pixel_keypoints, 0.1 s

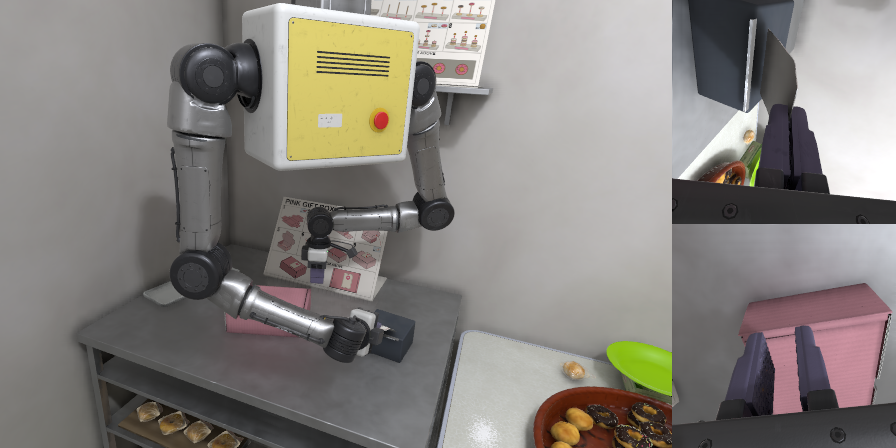R -55 157 1255, -5 94 34, -4 34 -94, 20. L 89 251 1039, 42 6 91, 21 -98 -3, 0. Base. Camera 722, 5 -94 -34

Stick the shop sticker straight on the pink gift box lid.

R482522500 L506646490525631493523639493 B500500500
